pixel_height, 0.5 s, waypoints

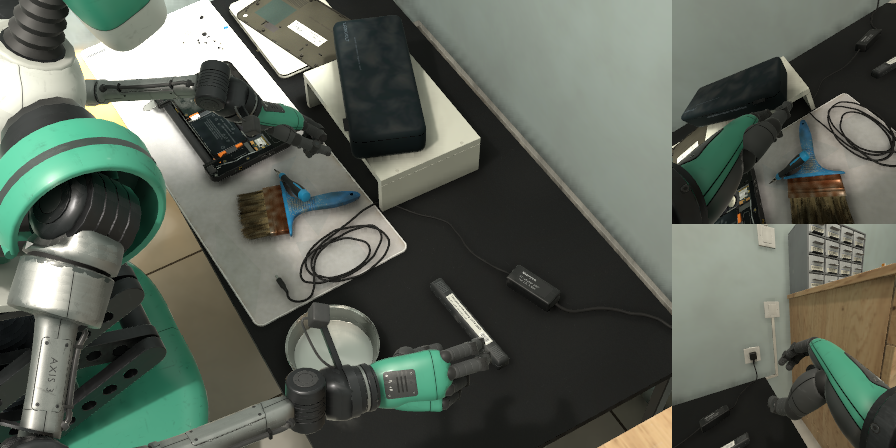R 89 1153 665, 55 58 60, 83 -47 -30, 50, tips 15 15 124, 24 79 125, 6 79 125, -10 41 66, -22 39 59. L -156 1308 1132, 4 98 -20, -88 -6 -47, 0, tips 65 -96 80, 23 -80 105, 5 -84 111, -13 -78 106, -32 -68 91. Camera 1412, -5 79 61, 100 6 0

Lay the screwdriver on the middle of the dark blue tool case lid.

R455349258t500500500i500500500m500500500r500500500l500500500 L290163103500500500592t457605545i501474520m501480514r503538463l510529475
